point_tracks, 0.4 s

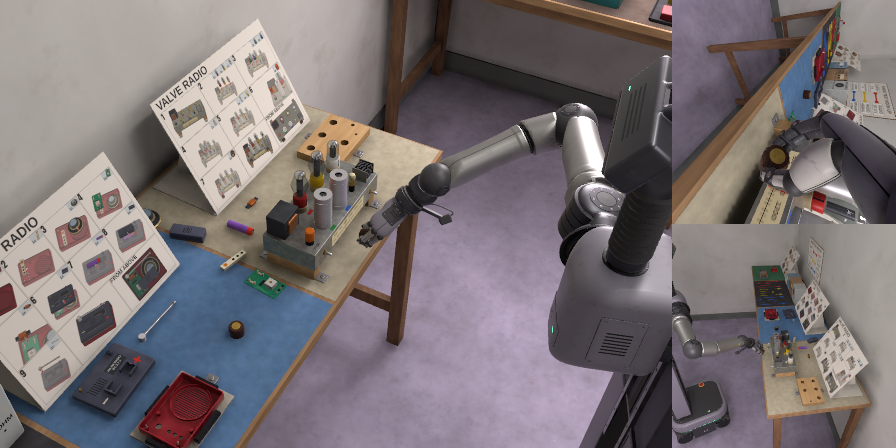R 73 25 1702, -45 29 84, -63 56 -53, 24, tips 12 20 104, 20 56 105, 6 57 105, -8 36 47. Base. Camera 1289, 1 -71 -71
0: (397.2, 218.3, 1.601)
1: (374.8, 228.9, 1.714)
2: (362.4, 240.5, 1.690)
3: (0.012, 0.020, 0.104)
4: (0.020, 0.056, 0.105)
5: (0.006, 0.057, 0.105)
6: (-0.008, 0.036, 0.047)
base: (0.000, 0.000, 0.000)

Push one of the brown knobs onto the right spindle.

0: (428.8, 210.6, 1.661)
1: (392.9, 209.8, 1.761)
2: (386.5, 218.9, 1.746)
3: (0.015, 0.050, 0.093)
4: (0.018, 0.041, 0.100)
5: (0.005, 0.044, 0.099)
6: (-0.008, 0.035, 0.047)
